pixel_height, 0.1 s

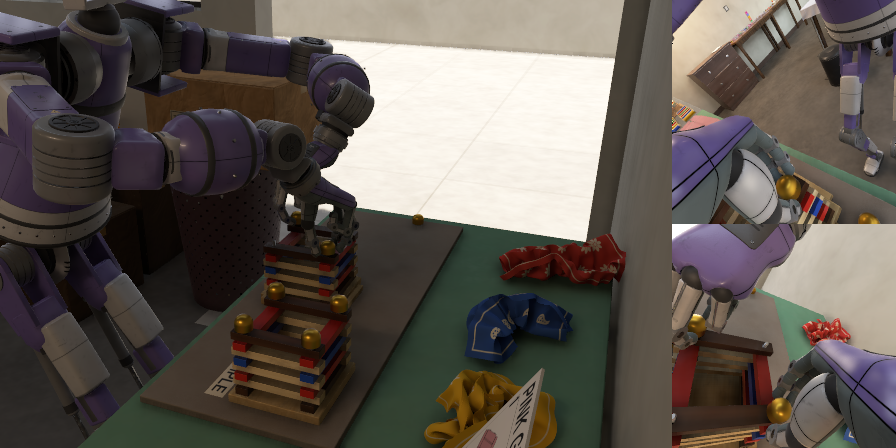R -13 494 1061, -1 100 -1, 81 1 59, 27, tips 15 26 124, 25 68 126, 7 68 125, -10 43 56. L -66 493 1195, 1 100 1, 81 -1 59, 26, tips 15 -27 124, 24 -68 125, 5 -67 125, -10 -42 56. Base. Camera 634, 0 39 92, 100 -1 0

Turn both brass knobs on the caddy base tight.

R326245140501458500502t500499500i500500500m500499500r500499500 L297213141499458500501t500501500i500500500m500500500r500501503 B500500500
